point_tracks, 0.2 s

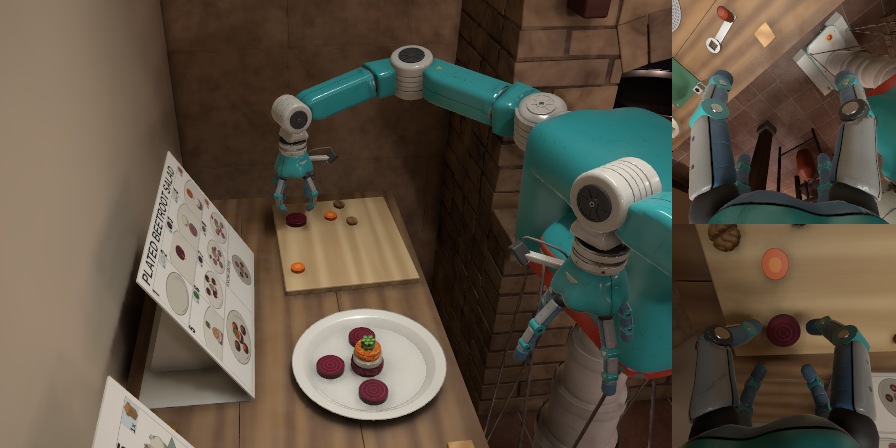R -93 -54 1488, 0 84 54, -61 43 -66, 66, tips 0 -40 123, 40 0 123, 0 39 123, -39 0 123. L 296 148 803, 0 84 54, -24 -53 82, 126, tips 0 73 123, 73 0 123, 0 -73 123, -73 0 123. Base. Camera 835, 0 -84 -54
0: (292.3, 152.7, 1.423)
1: (306.4, 192.2, 1.517)
2: (282.0, 207.4, 1.460)
3: (0.000, -0.040, 0.123)
4: (0.040, 0.000, 0.123)
5: (0.000, 0.039, 0.123)
6: (-0.039, 0.000, 0.123)
10: (595.0, 264.3, 0.738)
11: (544.2, 305.1, 0.862)
12: (608.1, 385.2, 0.743)
13: (0.000, 0.073, 0.123)
14: (0.073, 0.000, 0.123)
15: (0.000, -0.073, 0.123)
16: (-0.073, 0.000, 0.123)
base: (0.000, 0.000, 0.000)

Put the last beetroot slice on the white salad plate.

0: (292.2, 158.8, 1.432)
1: (306.4, 197.6, 1.526)
2: (281.8, 213.1, 1.469)
5: (0.000, 0.040, 0.123)
10: (595.1, 264.2, 0.738)
11: (544.2, 305.1, 0.862)
12: (608.1, 385.2, 0.743)
